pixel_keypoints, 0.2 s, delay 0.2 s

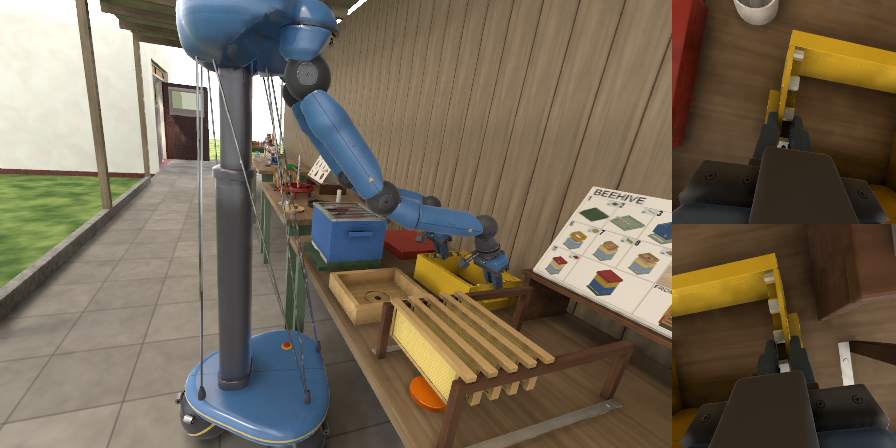R 515 194 1012, 36 83 43, 37 30 -88, 18. L 423 120 1233, 35 83 43, 37 30 -88, 18. Base. Camera 1227, 9 -95 -29

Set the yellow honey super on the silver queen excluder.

R654518485656561478662566493 L601485488609524494606522482 B500500500
